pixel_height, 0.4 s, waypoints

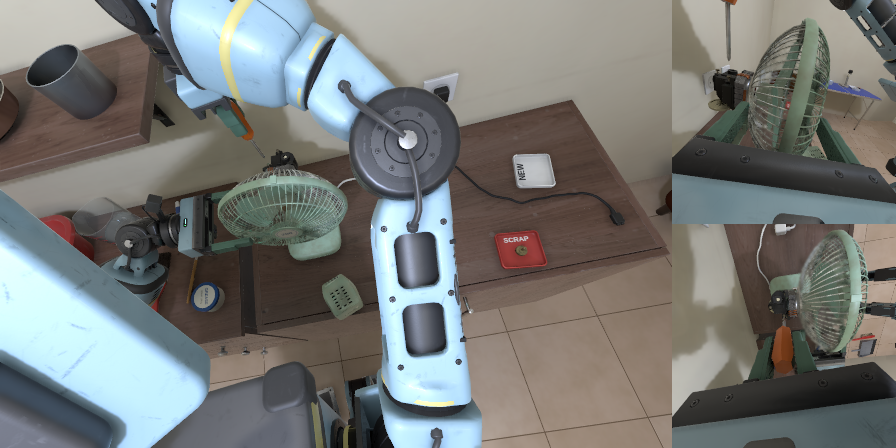R -225 354 344, 1 100 3, 26 3 -97, 25. L -274 507 243, 99 7 16, 16 2 -99, 94. Base. Camera 786, -16 91 39, 98 18 0

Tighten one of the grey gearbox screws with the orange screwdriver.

R235120432500396497475 L244216279500500500499 B500500500
